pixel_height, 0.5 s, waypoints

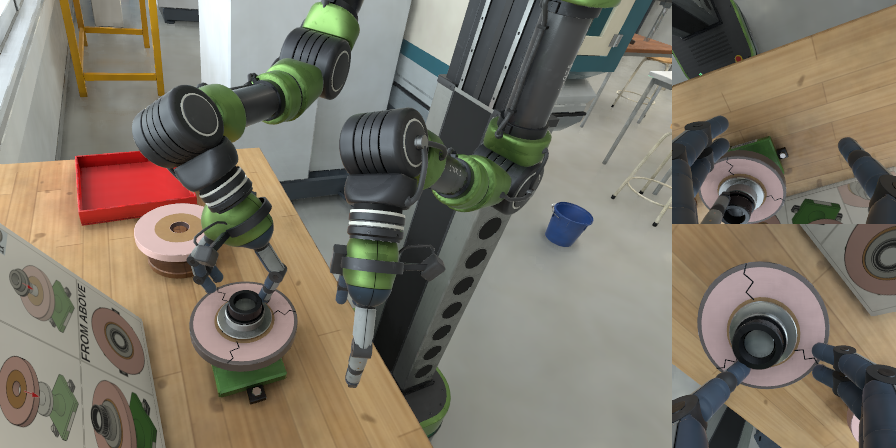R -74 451 432, 0 100 0, -98 0 22, 58, tips 0 -41 146, 12 35 146, -12 34 146. L 84 424 348, 0 100 0, 1 0 -100, 104, tips 0 61 146, 12 -60 147, -12 -60 147. Base. Camera 577, 9 60 80, 99 -15 0

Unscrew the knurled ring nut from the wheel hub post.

R201286126501516500491t500509499i500500500m500501500 L350330152500500500501t500500500i500500500m500500500 B500500500
